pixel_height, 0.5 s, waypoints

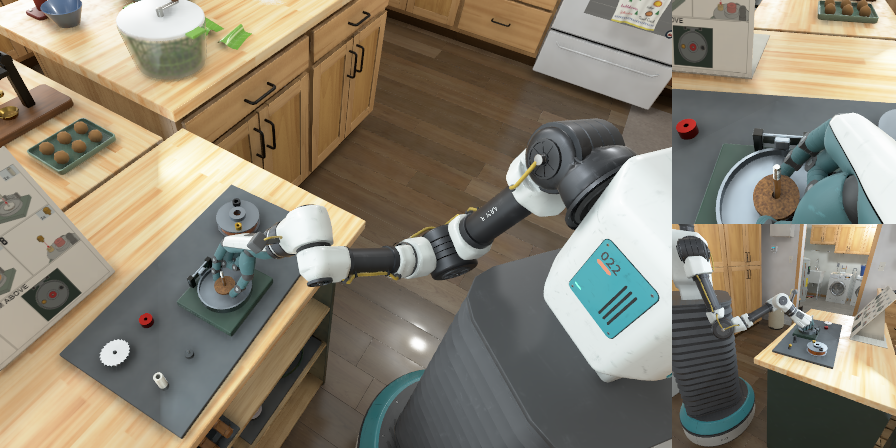R -171 748 454, -38 83 -42, -75 0 67, 22, tips 16 21 124, 16 71 125, 6 45 63, -10 43 56, -22 42 51. Camera 798, 4 77 63, 100 -6 0

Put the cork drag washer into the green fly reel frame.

R225282050500500500514t499490500i500510500m500499506r500498504l500498503
